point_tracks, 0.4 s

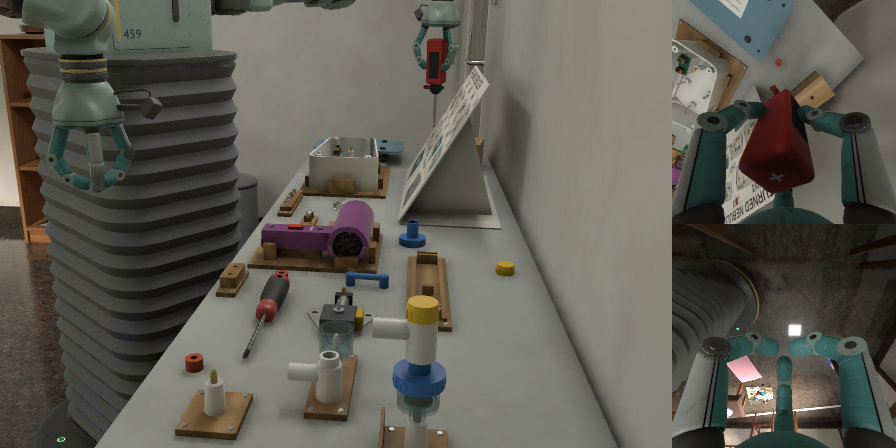R -334 -48 945, -1 95 31, -59 24 -77, 13, tips 0 -15 133, 13 7 132, -13 8 133. L 252 -395 1678, -3 95 30, 50 -25 83, 41, tips 0 26 145, 28 -16 146, -24 -14 145. Base. Camera 396, 1 -95 -31
0: (86.2, 101.6, 0.908)
1: (105.4, 185.9, 0.958)
2: (84.7, 190.8, 0.932)
3: (0.000, -0.015, 0.133)
4: (0.013, 0.007, 0.132)
5: (-0.013, 0.008, 0.133)
10: (440.7, 12.4, 1.641)
11: (441.5, 62.5, 1.703)
12: (432.3, 63.9, 1.652)
13: (0.000, 0.026, 0.145)
14: (0.028, -0.016, 0.146)
15: (-0.024, -0.014, 0.145)
base: (0.000, 0.000, 0.000)

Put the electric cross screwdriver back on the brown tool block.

0: (86.3, 101.8, 0.908)
1: (105.5, 186.2, 0.957)
2: (84.9, 191.0, 0.932)
3: (0.000, -0.014, 0.132)
4: (0.012, 0.007, 0.132)
10: (475.1, 19.7, 1.646)
11: (472.3, 69.3, 1.704)
12: (469.3, 70.9, 1.663)
13: (0.001, 0.016, 0.141)
14: (-0.007, -0.003, 0.128)
15: (0.003, -0.009, 0.133)
